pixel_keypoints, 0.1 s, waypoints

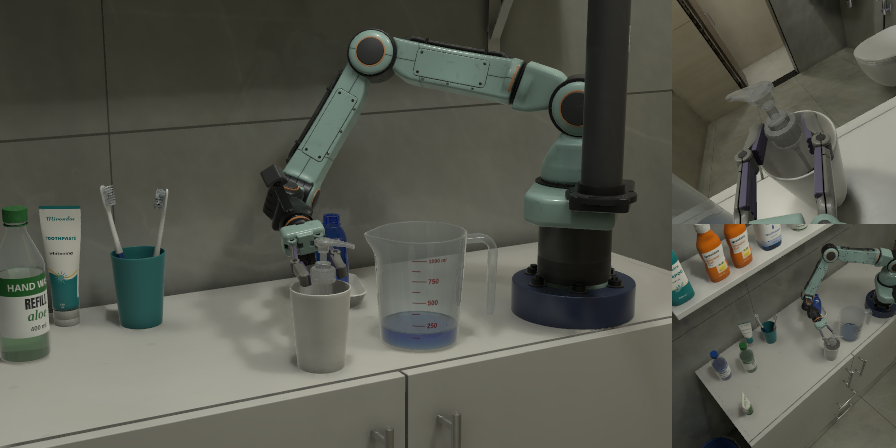R -18 57 1350, 27 43 -86, -96 21 -19, 32. Camera 477, -1 -97 -23

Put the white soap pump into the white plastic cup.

R461502500511556501456575498
